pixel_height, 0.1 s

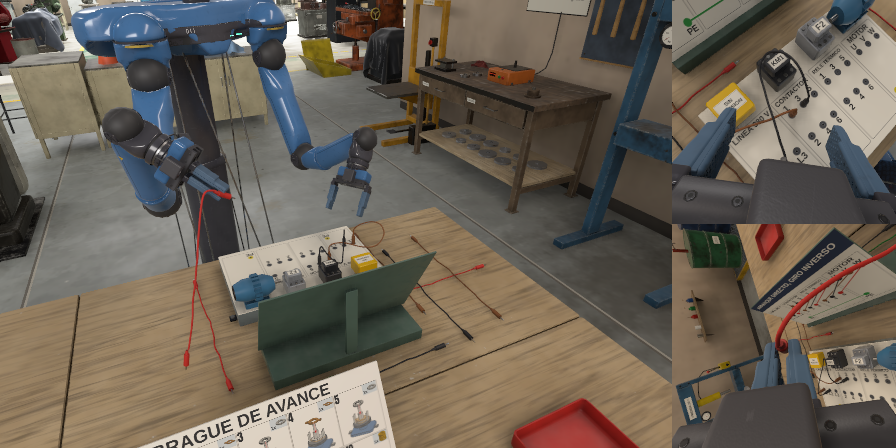R -249 393 798, 80 58 -15, -60 79 -12, 11. L 13 631 1141, -30 79 -54, -88 0 48, 94. Base. Camera 846, -1 51 86, 100 2 0

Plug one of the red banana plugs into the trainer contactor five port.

R240170475507500492489 L344208215 B500500500
